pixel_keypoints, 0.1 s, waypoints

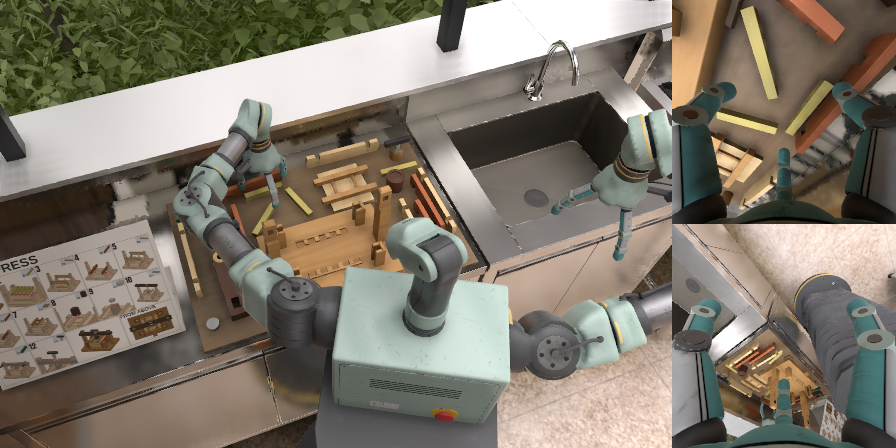R 517 -9 1198, -1 57 82, -74 55 -39, 142, tips 0 -82 147, 71 41 147, -71 41 147. L -184 -98 1620, 4 65 76, -99 -6 10, 117, tips 0 67 147, 57 -33 147, -58 -33 148. Base. Camera 1352, 0 -57 -82

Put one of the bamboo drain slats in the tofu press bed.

R784435500783459500736526500 L424394500400442501460446499t500512499i511493500m490494499 B500500500
